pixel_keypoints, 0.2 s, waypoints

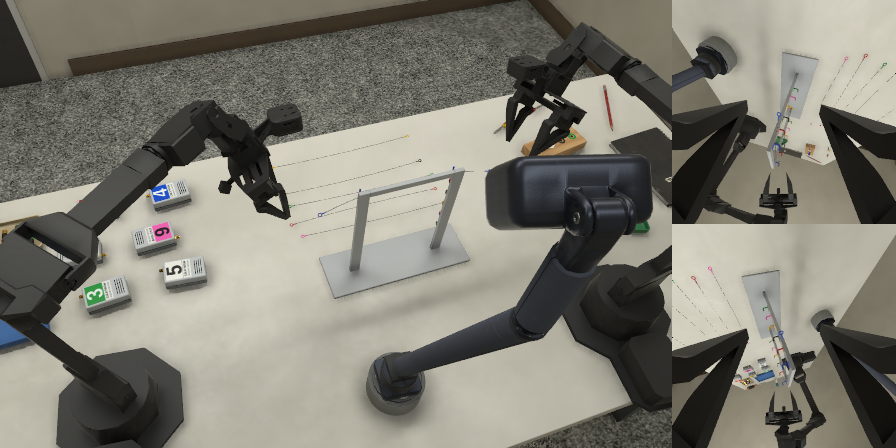R 339 -148 1061, -42 82 39, 38 55 -75, 66. L -91 -38 962, 48 57 67, -32 -59 74, 66. Camera 1005, 4 -59 -80

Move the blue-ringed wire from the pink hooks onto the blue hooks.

done
